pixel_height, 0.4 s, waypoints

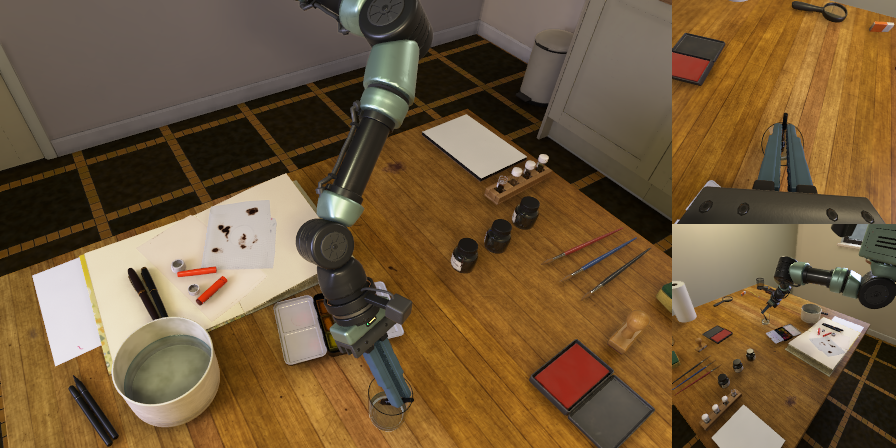R 89 656 309, 42 80 -43, -71 0 -70, 6. Camera 746, 0 72 69, 100 0 0

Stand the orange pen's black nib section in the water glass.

R396394084500500500498
